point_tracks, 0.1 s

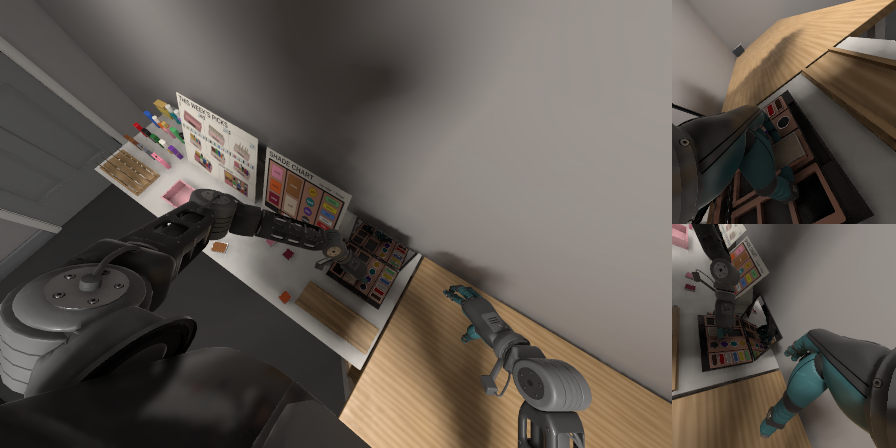R 317 238 587, -1 35 94, -18 -92 35, 96, tips 15 -12 123, 21 106 124, 4 106 125, -13 107 122. L 68 197 879, 1 35 94, -84 -51 20, 25, tips 16 -19 106, 16 -74 107, 7 -44 63, -10 -42 56. Base. Head 35 69. Camera 897, 0 -36 -93
0: (484.9, 315.3, 0.474)
1: (464.3, 338.2, 0.567)
2: (448.1, 291.1, 0.607)
3: (0.015, -0.012, 0.123)
4: (0.021, 0.106, 0.124)
5: (0.004, 0.106, 0.125)
6: (-0.013, 0.107, 0.122)
10: (354.5, 268.0, 0.767)
11: (347.5, 269.9, 0.884)
12: (357.4, 276.3, 0.875)
13: (0.016, -0.019, 0.106)
14: (0.016, -0.074, 0.107)
15: (0.007, -0.044, 0.063)
16: (-0.010, -0.042, 0.056)
base: (0.000, 0.000, 0.000)
head: (0.610, 1.201)

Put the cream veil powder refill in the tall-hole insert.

0: (484.8, 315.4, 0.474)
1: (464.2, 338.3, 0.566)
2: (448.0, 291.2, 0.607)
10: (354.3, 268.1, 0.768)
11: (347.0, 269.7, 0.885)
12: (357.5, 276.6, 0.875)
13: (0.015, -0.017, 0.107)
14: (0.016, -0.076, 0.107)
